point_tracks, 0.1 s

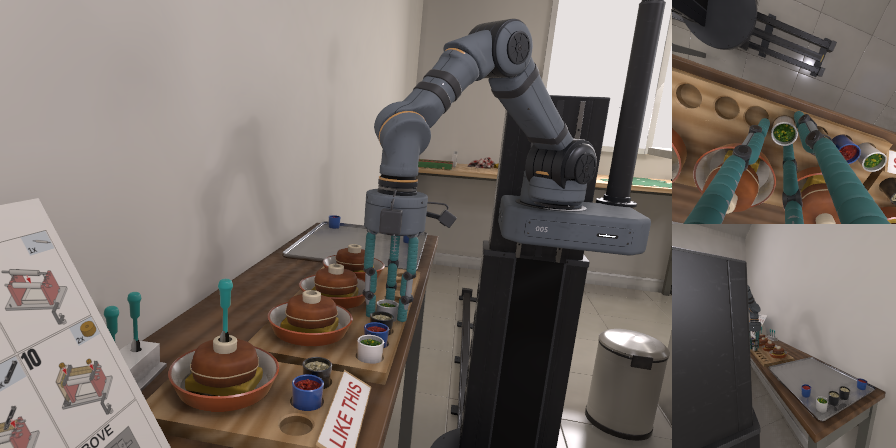R 88 142 857, -6 98 21, 73 18 -66, 45. Base. Camera 359, 5 -97 -22
0: (392.2, 238.3, 0.832)
1: (371.7, 300.9, 0.879)
2: (402.3, 312.1, 0.836)
base: (0.000, 0.000, 0.000)

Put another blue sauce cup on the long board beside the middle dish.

0: (393.4, 227.0, 0.830)
1: (372.7, 290.3, 0.877)
2: (403.4, 301.0, 0.834)
